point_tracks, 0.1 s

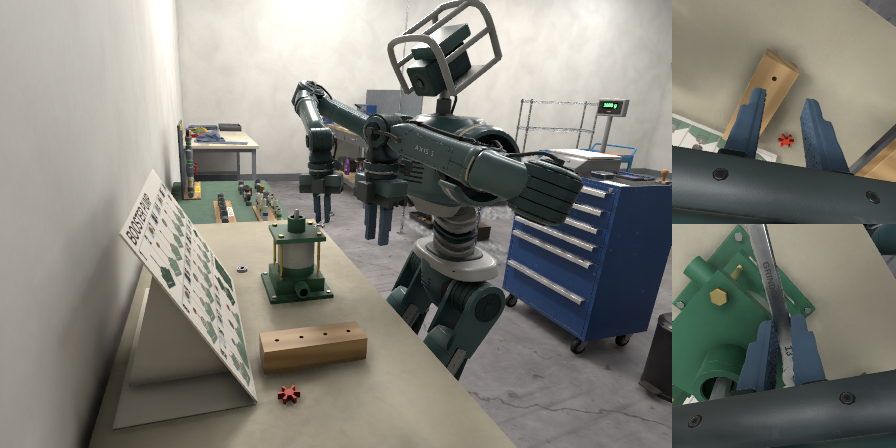R -36 -16 1158, 3 96 29, 98 4 -21, 13. L 82 25 858, -4 95 30, 55 27 -79, 31. Base. Camera 523, 4 -96 -29
0: (320.2, 173.2, 1.124)
1: (315.9, 216.8, 1.162)
2: (327.7, 217.2, 1.155)
10: (379.8, 176.4, 0.822)
11: (383.9, 238.9, 0.838)
12: (368.0, 231.7, 0.878)
base: (0.000, 0.000, 0.000)

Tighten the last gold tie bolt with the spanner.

0: (312.8, 173.1, 1.123)
1: (316.8, 216.7, 1.160)
2: (324.0, 216.0, 1.155)
10: (379.4, 176.4, 0.822)
11: (383.5, 239.0, 0.838)
12: (367.7, 231.8, 0.878)
